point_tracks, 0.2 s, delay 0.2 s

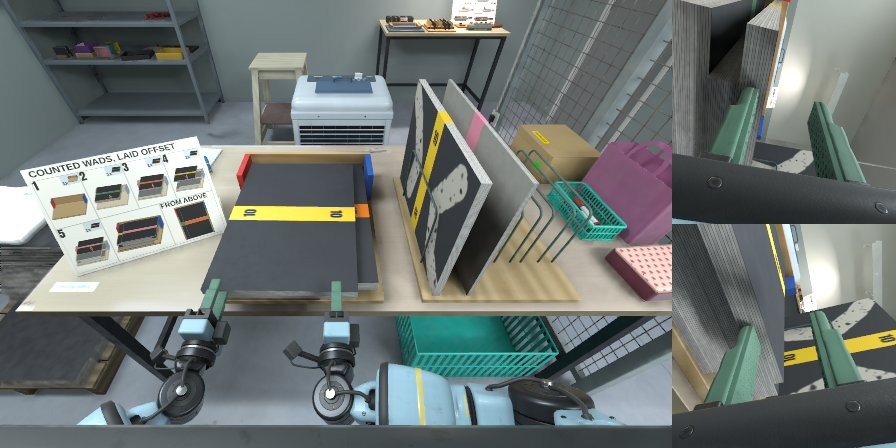R 0 153 633, 0 -70 71, 1 -71 -70, 40. L -259 148 634, 1 -70 71, 0 -71 -70, 40. Base. Head 0 45. Camera 674, 0 -71 -70
0: (335.3, 347.5, 0.547)
1: (335.0, 299.6, 0.654)
2: (335.4, 284.8, 0.612)
10: (199.3, 344.5, 0.549)
11: (213.9, 282.3, 0.613)
12: (221.7, 297.2, 0.655)
base: (0.000, 0.000, 0.000)
head: (0.001, 0.780)

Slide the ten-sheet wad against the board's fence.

0: (335.2, 328.6, 0.573)
1: (334.7, 285.5, 0.680)
2: (335.1, 270.4, 0.638)
10: (205.3, 326.1, 0.575)
11: (218.7, 268.3, 0.639)
12: (225.9, 283.5, 0.681)
head: (-0.001, 0.780)
